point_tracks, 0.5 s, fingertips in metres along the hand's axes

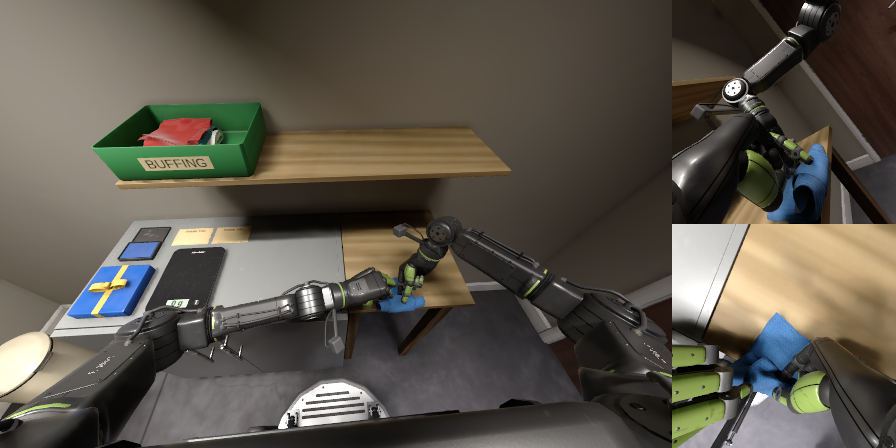R 188 207 628, -26 96 -9, -9 7 99, 0, tips 15 40 125, 16 59 125, 6 45 62, -10 43 56, -22 42 51. L 144 189 596, 64 33 69, -70 61 36, 0, tips 21 -44 80, 17 -47 124, 6 -43 74, -10 -40 66, -22 -38 60. Base. Camera 1441, 0 -67 -74
0: (411.7, 255.0, 0.639)
1: (403.5, 297.7, 0.618)
2: (400.7, 295.9, 0.638)
3 thumb: (0.015, 0.040, 0.125)
4 index: (0.016, 0.059, 0.125)
5 middle: (0.006, 0.045, 0.062)
6 ring: (-0.010, 0.043, 0.056)
7 little: (-0.022, 0.042, 0.051)
10: (364.1, 288.0, 0.514)
11: (386.2, 295.8, 0.600)
12: (392.2, 292.1, 0.593)
13 thumb: (0.021, -0.044, 0.080)
14 index: (0.017, -0.047, 0.124)
15 middle: (0.006, -0.043, 0.074)
16 ring: (-0.010, -0.040, 0.066)
17 little: (-0.022, -0.038, 0.060)
base: (0.000, 0.000, 0.000)

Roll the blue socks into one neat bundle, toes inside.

0: (413.1, 254.7, 0.639)
1: (403.0, 296.8, 0.620)
2: (400.4, 294.9, 0.640)
3 thumb: (0.017, 0.053, 0.120)
4 index: (0.017, 0.049, 0.122)
5 middle: (0.006, 0.045, 0.063)
6 ring: (-0.010, 0.043, 0.055)
10: (367.1, 288.2, 0.516)
11: (388.7, 295.9, 0.602)
12: (394.6, 292.2, 0.595)
13 thumb: (0.021, -0.045, 0.081)
14 index: (0.017, -0.049, 0.125)
15 middle: (0.006, -0.044, 0.074)
